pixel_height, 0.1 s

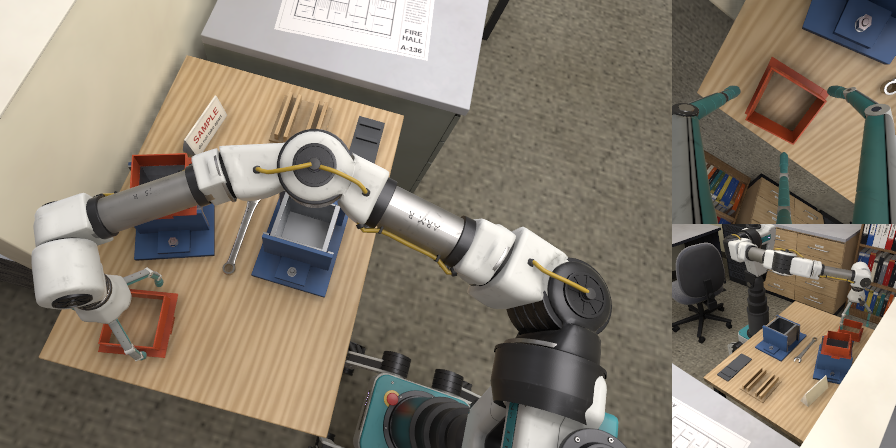R -311 903 140, -5 100 -2, 100 5 -8, 146, tips 0 -80 199, 69 40 200, -69 39 199. Base. Camera 987, 9 93 35, 100 -10 0

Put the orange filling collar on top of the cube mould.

R133318049502500494501t500500501i500500500m499500500 B500500500
